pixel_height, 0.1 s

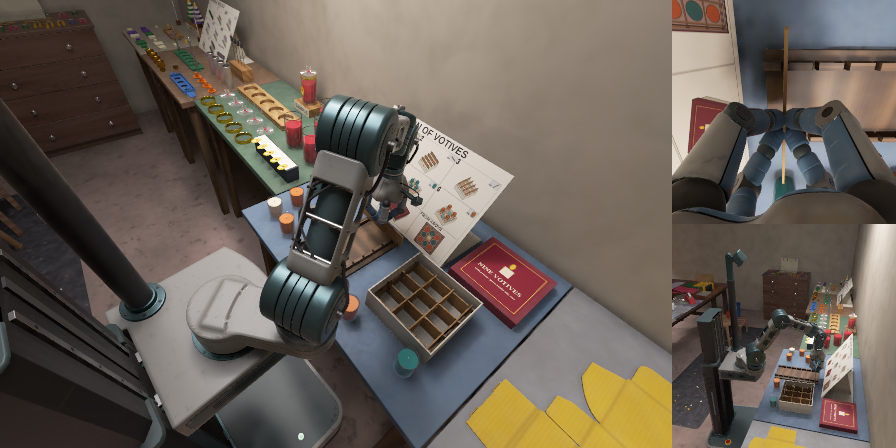R 155 620 609, 0 100 0, -99 0 14, 4, tips 0 -11 157, 12 0 157, 0 12 157, -11 0 156. Base. Camera 694, 3 73 68, 100 -4 0

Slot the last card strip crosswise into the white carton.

R382208108500502500496t500514492i479500488m500478486r519500488 B500500500
